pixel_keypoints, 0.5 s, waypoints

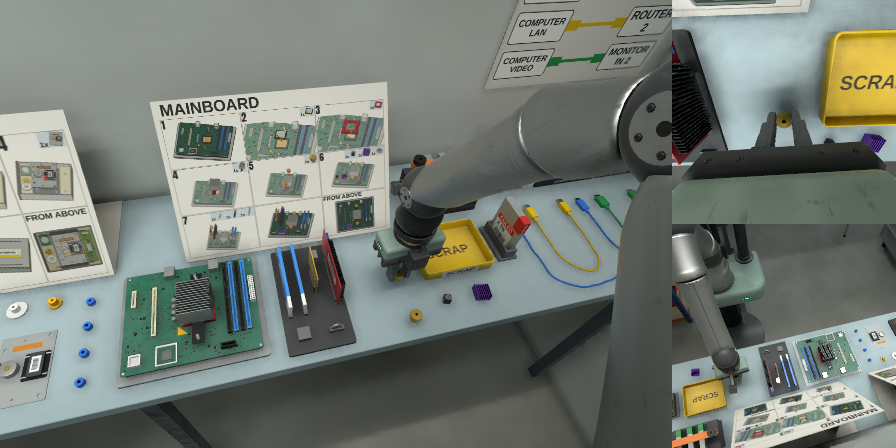R 120 92 763, -7 63 78, 95 -20 24, 21. Base. Camera 668, 6 -63 -78

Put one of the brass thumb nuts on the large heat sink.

R547477411527548421545538425 B500500500
